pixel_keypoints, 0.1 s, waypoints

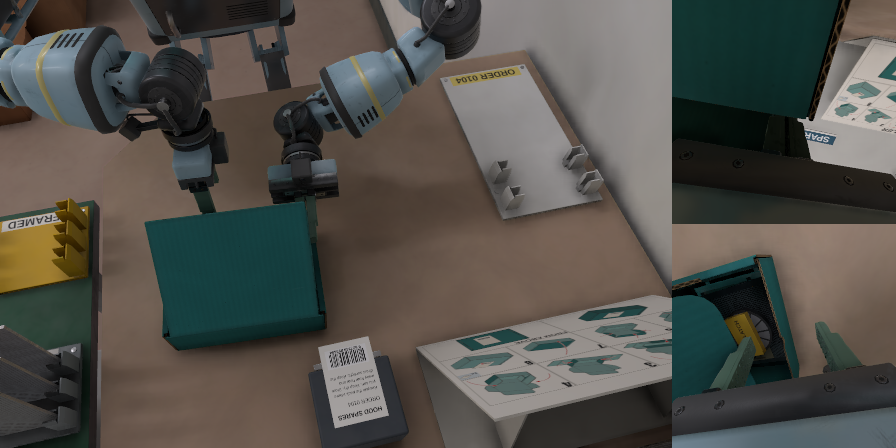R -200 -46 794, 3 63 78, -13 -77 63, 71. L -43 16 776, 11 89 -45, 99 -12 1, 2. Base. Camera 799, 0 -50 -87

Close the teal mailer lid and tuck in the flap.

R356372506374491504375425507 L467418501478513501467515501 B499500500
